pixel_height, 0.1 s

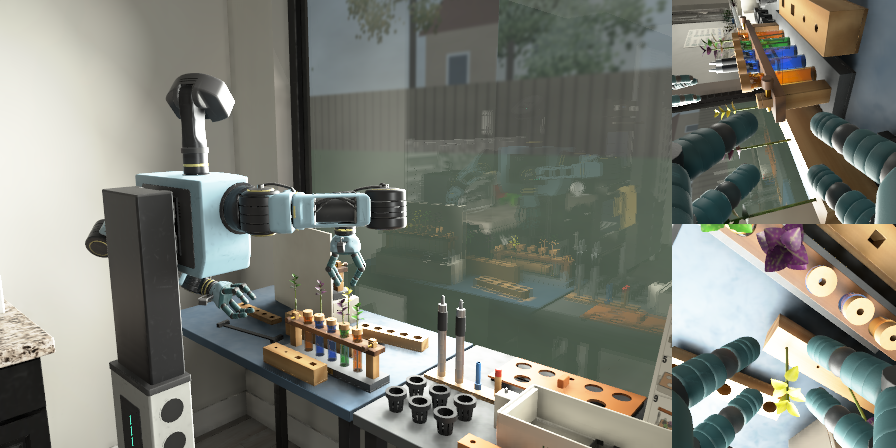R 22 426 1466, 1 100 -1, -99 1 16, 27, tips 18 -21 131, 19 21 131, -19 22 131, -19 -22 131. L -286 542 1598, 86 25 -44, -18 97 19, 30, tips 19 23 131, 19 -23 131, -19 -23 131, -19 23 131. Base. Camera 673, 0 18 98, 100 2 0

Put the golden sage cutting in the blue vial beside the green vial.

R346278243500526501501t500500500i500500500m500499500r500500500 L247305130500500500501t500500499i500500500m500499500r500500500
